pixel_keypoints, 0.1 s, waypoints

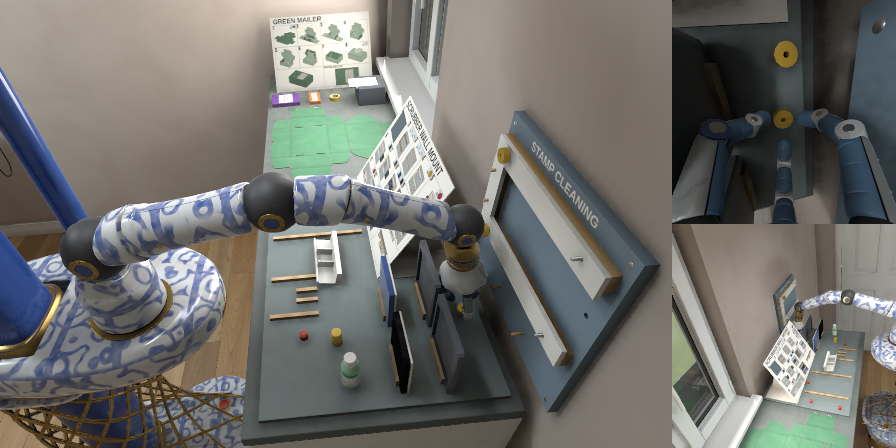R 276 165 911, 23 65 73, 85 24 -48, 36, tips 0 -26 147, 23 13 147, -22 13 146. Base. Camera 801, -4 -74 -67

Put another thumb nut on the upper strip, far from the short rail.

R625566503612607504640619501i501500500m500500500 B500500500
